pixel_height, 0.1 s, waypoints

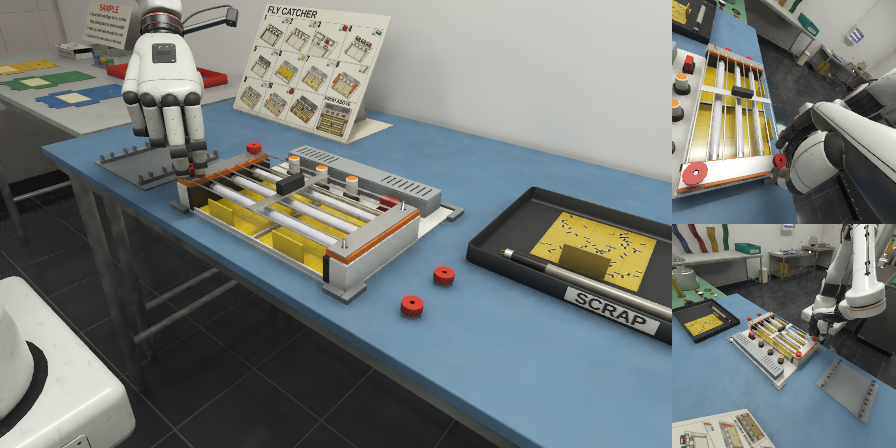R -234 292 704, -1 100 0, 25 0 -97, 34, tips 21 39 176, 34 94 178, 9 95 178, -14 57 87, -31 56 79. Base. Camera 380, 1 50 86, 100 -1 0

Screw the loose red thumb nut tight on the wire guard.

R191158088499472499501t501499500i500500500m501500499r500500502l500500502 B500500500
